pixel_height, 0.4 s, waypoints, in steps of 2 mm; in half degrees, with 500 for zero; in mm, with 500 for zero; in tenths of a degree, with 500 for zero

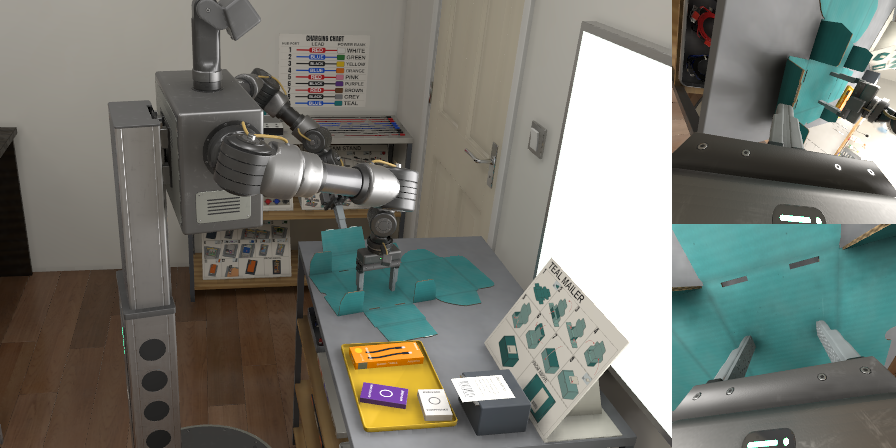R 161 1006 1735, 0 100 0, -93 0 -37, 86. L 68 944 1992, 26 71 -65, 27 -70 -66, 0. Base. Camera 1821, 2 43 90, 100 -5 0

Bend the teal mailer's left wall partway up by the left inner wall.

R374292400500500500500 L351218464509500504500 B500500500
